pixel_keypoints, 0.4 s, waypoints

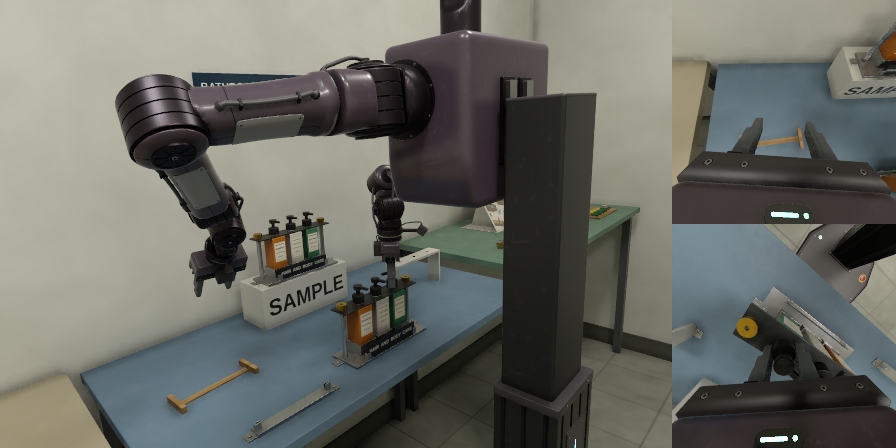R 154 158 1214, 7 97 22, -11 23 -97, 31. L -281 144 1005, -32 65 69, 82 -18 55, 60. Base. Camera 589, -7 -97 -22

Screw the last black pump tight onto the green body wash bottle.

R553521500561579499548589501 L384545500394585500360598500 B500500500
